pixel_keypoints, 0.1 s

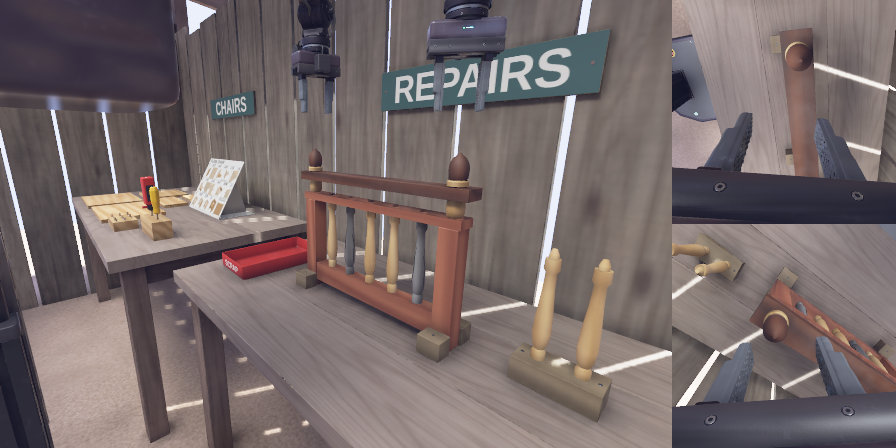R 203 -199 550, 0 97 24, -99 -4 15, 54. L -48 -287 824, 0 97 24, 87 -12 48, 54. Base. Camera 406, 0 -97 -25

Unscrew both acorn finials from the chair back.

R630212515646331513601331516 L479257524494334504465334543 B500500500
